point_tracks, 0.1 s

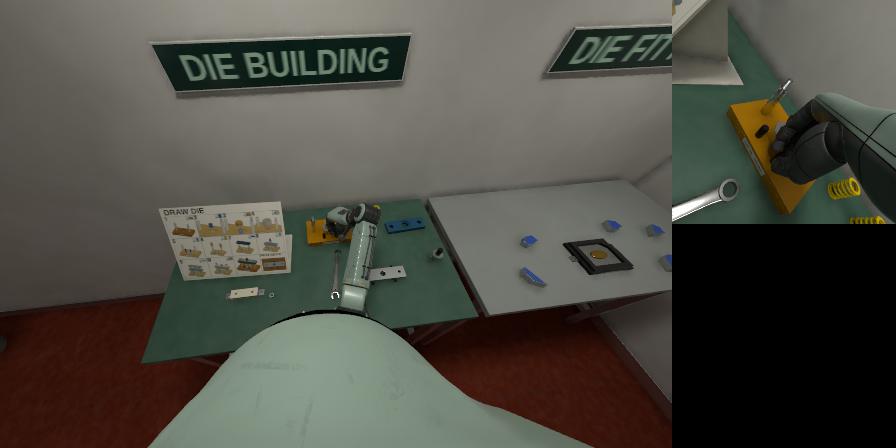R 1 36 963, -4 58 81, -63 -64 43, 9, tips 20 42 149, 31 69 150, 9 72 150, -14 52 67. Base. Head -6 52. Camera 846, 0 -61 -79
0: (336.3, 214.3, 0.866)
1: (337.3, 233.6, 0.957)
2: (333.0, 229.1, 0.970)
3: (0.020, 0.042, 0.149)
4: (0.031, 0.069, 0.150)
5: (0.009, 0.072, 0.150)
6: (-0.014, 0.052, 0.067)
base: (0.000, 0.000, 0.000)
head: (-0.101, 0.909)

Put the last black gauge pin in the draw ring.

0: (336.6, 208.8, 0.844)
1: (338.0, 229.5, 0.935)
2: (332.9, 224.2, 0.949)
3: (0.020, 0.039, 0.149)
4: (0.031, 0.072, 0.150)
5: (0.009, 0.077, 0.150)
6: (-0.014, 0.051, 0.069)
